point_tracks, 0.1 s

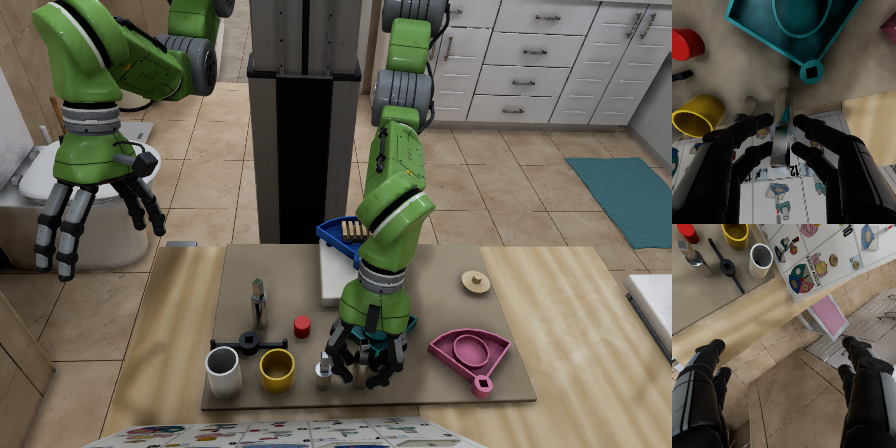R -300 25 593, -9 92 39, -39 33 -86, 126, tips 18 -74 147, 18 74 147, -18 74 147, -18 -74 147. L 37 208 653, -13 89 43, 97 20 -12, 23, tips 18 19 147, 18 -20 147, -18 -17 146, -18 17 147. Base. Camera 1497, 7 -73 -68
0: (95.4, 152.8, 0.546)
1: (147.9, 223.8, 0.656)
2: (54.7, 265.1, 0.531)
3: (0.018, -0.074, 0.147)
4: (0.018, 0.074, 0.147)
5: (-0.018, 0.074, 0.147)
6: (-0.018, -0.074, 0.147)
10: (375.1, 299.3, 0.601)
11: (375.3, 371.0, 0.650)
12: (346.2, 363.8, 0.655)
13: (0.018, 0.019, 0.147)
14: (0.018, -0.020, 0.147)
15: (-0.018, -0.017, 0.146)
16: (-0.018, 0.017, 0.147)
base: (0.000, 0.000, 0.000)

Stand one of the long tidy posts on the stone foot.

0: (95.3, 152.8, 0.546)
1: (147.9, 223.8, 0.656)
2: (54.7, 265.0, 0.531)
10: (375.1, 299.7, 0.601)
11: (369.4, 369.9, 0.651)
12: (352.0, 365.6, 0.654)
13: (0.018, 0.003, 0.139)
14: (0.018, 0.004, 0.136)
15: (-0.018, 0.004, 0.136)
16: (-0.018, -0.004, 0.137)
